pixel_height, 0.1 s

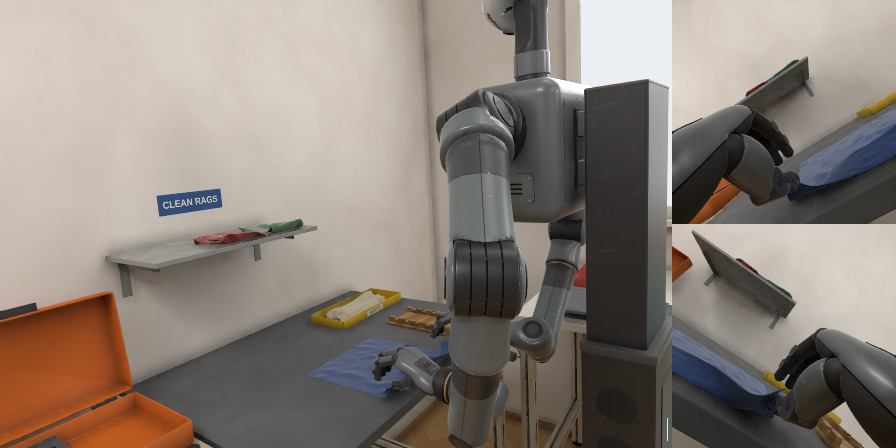R 231 460 1105, -68 61 41, -48 -79 37, 19, tips 17 30 123, 25 66 125, 6 65 125, -14 64 121. L 82 456 918, -54 60 59, 48 79 -38, 19, tips 17 -29 123, 25 -65 124, 6 -64 124, -14 -62 121. Base. Camera 502, -1 13 99, 100 8 0

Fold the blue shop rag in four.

R443336048498500498503t500498500i500500499m500501499r500501500 L394374051498500498502t500501500i500500500m500499500r499497500 B500500500
